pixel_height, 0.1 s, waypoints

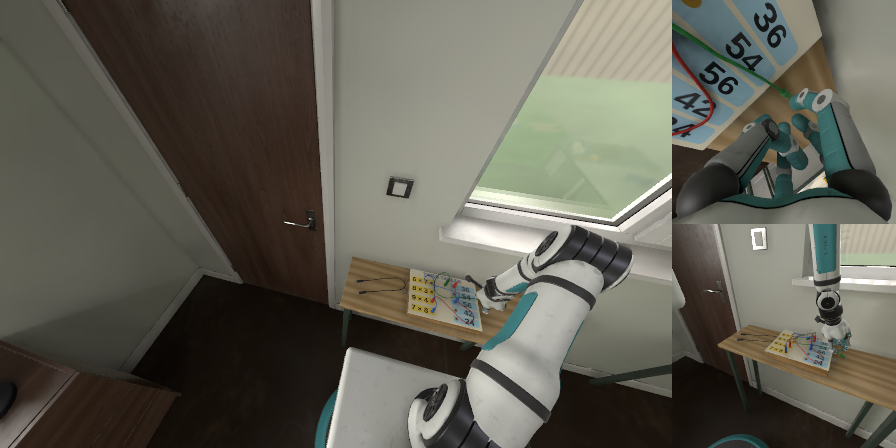R 653 937 404, 38 90 22, 90 -31 -30, 27, tips 0 28 100, 23 -7 147, 11 15 146, -11 15 147, -23 -8 147. Base. Camera 1016, 0 74 67, 100 0 0

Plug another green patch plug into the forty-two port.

R487299080497476512501t500500499i500500500m500500501r500500500l499501500 B500500500
